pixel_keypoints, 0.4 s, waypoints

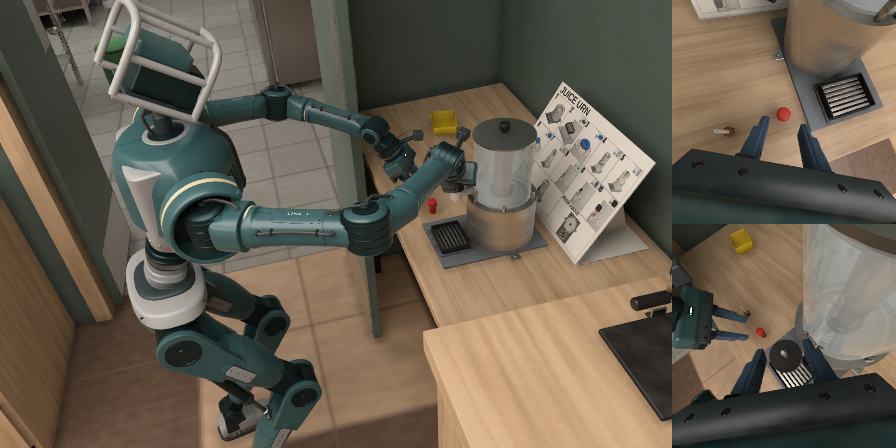R 291 -102 1495, 27 17 95, 95 11 -29, 51. L 232 -98 1671, 63 70 35, -30 63 -71, 40. Base. Camera 1080, -12 -77 -63

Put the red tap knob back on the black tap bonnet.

R613418500611436496624437504 L558397500
